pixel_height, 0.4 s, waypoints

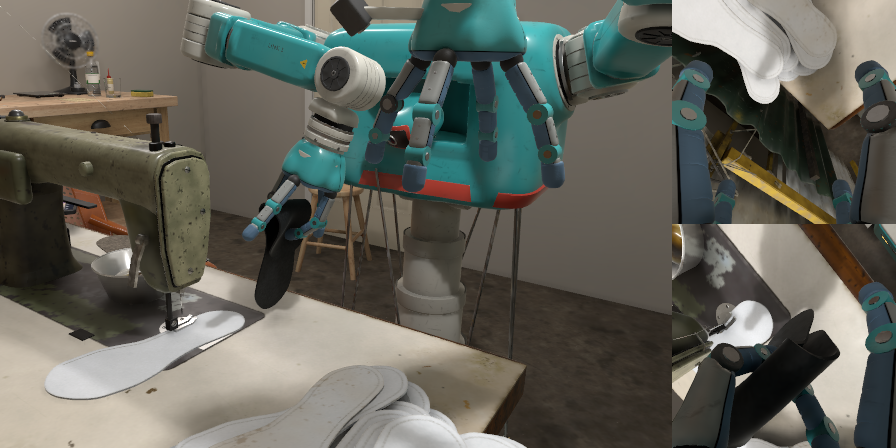R -59 230 705, -36 93 -2, 78 29 -55, 0, tips 0 -12 122, 75 0 122, 0 1 118, -85 0 117. L 95 78 430, 0 100 0, -83 0 56, 126, tips 0 73 123, 73 0 123, 0 -73 123, -73 0 123. Camera 348, 0 29 96, 100 -2 0

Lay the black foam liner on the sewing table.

R276235128498501516499t500518489i501500500m500481486r501500501 L455160269500500500500
